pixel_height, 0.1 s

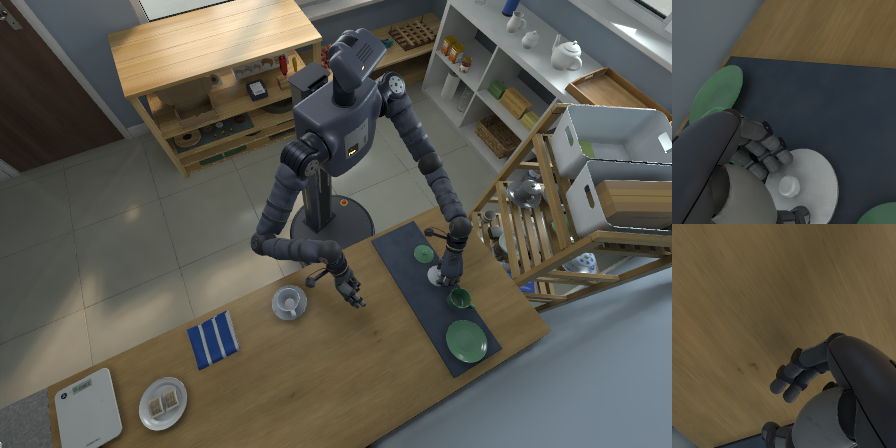R 87 1050 244, 69 33 -65, -24 94 22, 25, tips 14 27 125, 24 66 125, 6 67 125, -10 40 66, -21 39 60. L 405 1165 381, 0 100 0, 12 1 99, 40, tips 15 -19 124, 21 -74 125, 4 -74 126, -12 -75 122, -27 -77 109. Base. Camera 1201, 1 89 45, 100 -1 0

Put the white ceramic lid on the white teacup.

R358302151500500500501t500500500i500499500m500501500r500500500l500500500 L439273036500500500493t500494500i500504500m500506500r500506500l500504500 B500500500
